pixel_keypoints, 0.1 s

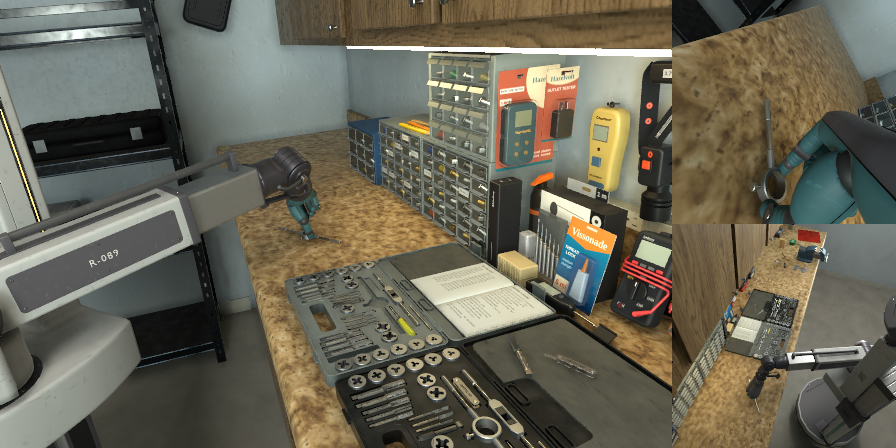R -70 17 1189, 34 84 42, -26 -34 90, 11, tips 15 23 122, 15 66 123, 7 33 79, -8 30 71, -17 31 62. Camera 470, -9 -92 -37

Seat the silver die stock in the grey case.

R453442497472508502470504493t502517495i502484497m500499496r500499496l501500497
